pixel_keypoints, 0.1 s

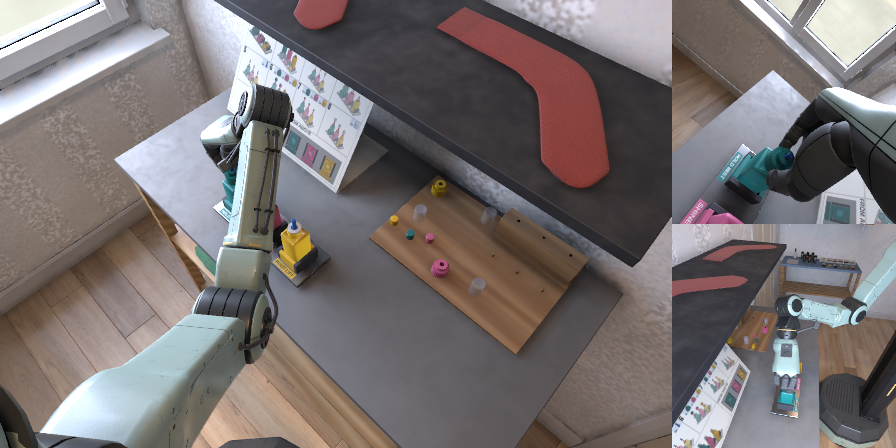R -219 -109 977, 1 55 83, -78 -52 35, 15, tips 19 31 149, 20 79 150, 8 52 87, -13 48 77. Base. Camera 888, -1 -55 -83

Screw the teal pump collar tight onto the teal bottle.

R383361500399426502393418498t501516496i502485496m500500496r500500497 B500500500
